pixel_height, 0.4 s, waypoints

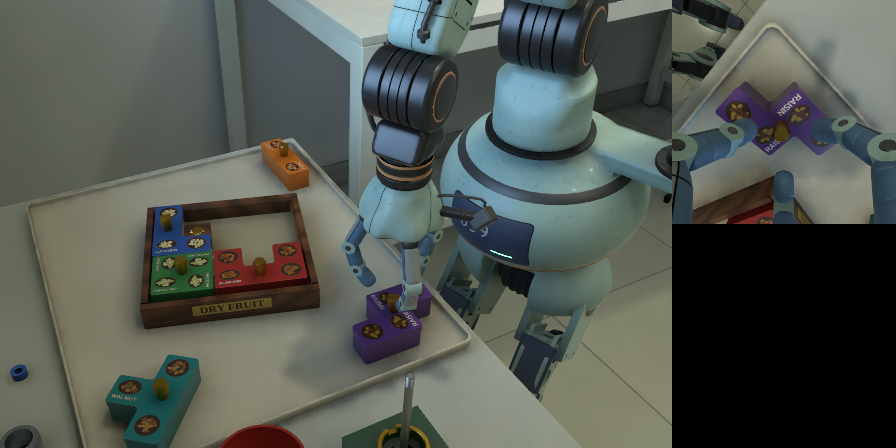R 71 536 620, 0 100 1, -75 0 -66, 50, tips 0 -33 146, 29 17 146, -29 16 146. Base. Camera 623, 0 59 81, 100 0 0

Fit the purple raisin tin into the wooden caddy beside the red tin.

R395283083500500500496t500505500i496497500m504498500 B499501500
